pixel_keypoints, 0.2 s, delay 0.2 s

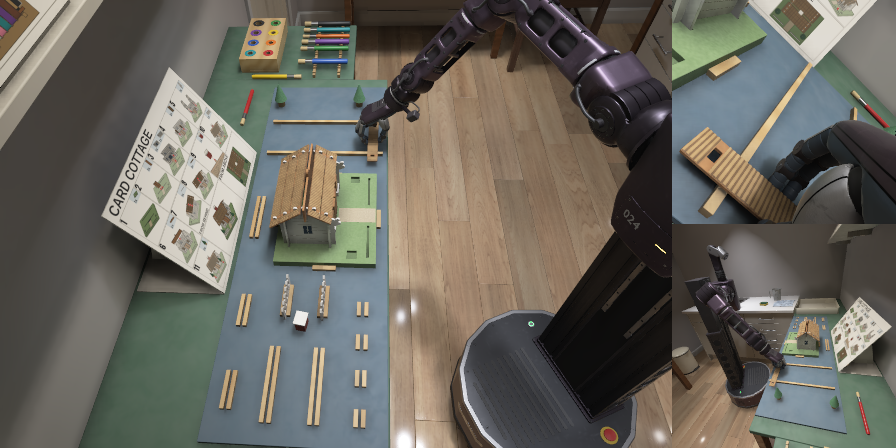R 96 -219 1220, 5 60 80, -100 -2 7, 22, tips 13 22 104, 20 57 105, 5 57 105, -8 34 52, -17 33 47. Base. Camera 877, -5 -60 -80

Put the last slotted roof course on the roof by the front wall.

R537307487542364489531364488t501510497i500495498m500496498r500500497l500500498 B500500500
